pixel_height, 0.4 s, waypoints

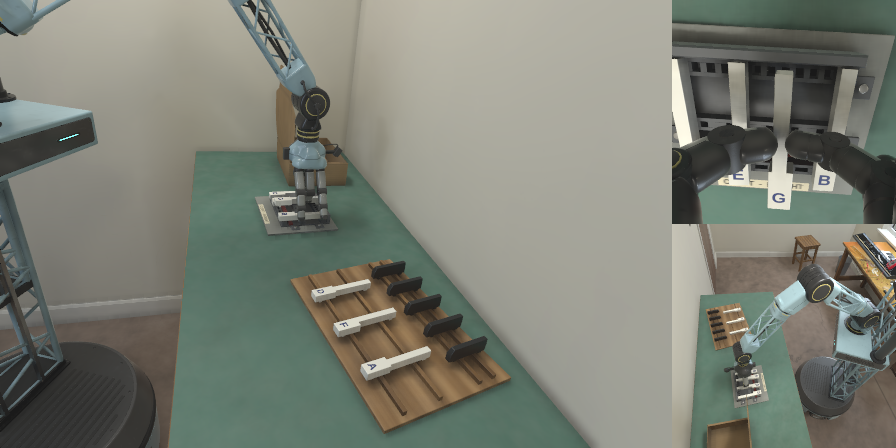R -46 488 1061, -1 100 4, 32 4 -95, 5, tips 0 -17 158, 30 105 172, 0 11 161, -30 95 176. Base. Camera 555, 5 47 88, 100 -10 0

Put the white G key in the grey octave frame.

R303200054500500500495t500508496i500503497m500488493r500500500 B500500500
